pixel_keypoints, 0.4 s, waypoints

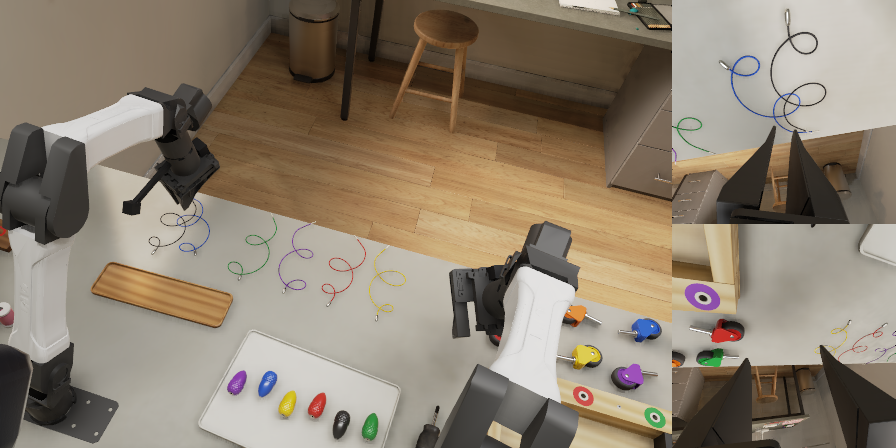R 231 178 856, -16 25 95, -99 1 -17, 75. L -310 -42 1057, 3 47 88, -74 -58 34, 19. Camera 870, 7 -64 -76

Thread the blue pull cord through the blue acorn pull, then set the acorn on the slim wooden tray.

L346432549351482536362498534
